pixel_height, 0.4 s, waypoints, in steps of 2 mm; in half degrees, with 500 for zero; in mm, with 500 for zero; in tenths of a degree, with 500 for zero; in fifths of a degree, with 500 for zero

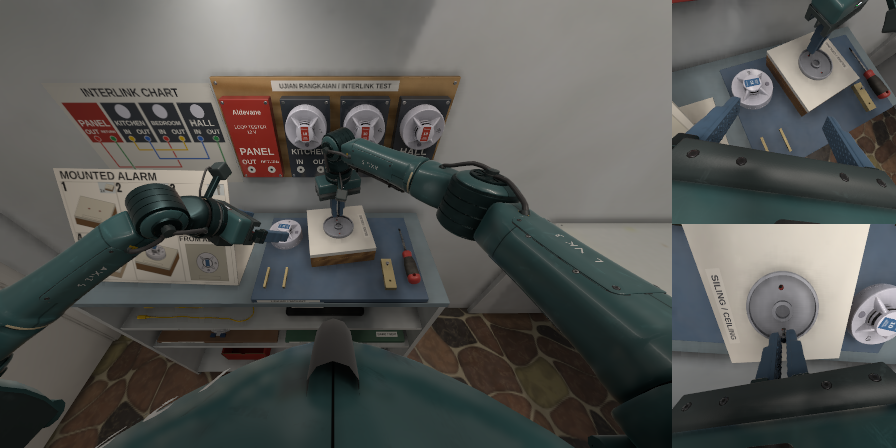R 3 435 487, -1 100 5, -95 0 -31, 8. L -159 356 351, 42 71 57, 81 -2 -58, 105. Base. Head -1 45. Camera 1350, 0 71 71, 100 0 0

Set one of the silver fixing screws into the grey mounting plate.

R337212454500500500497 L264225497 B500500500
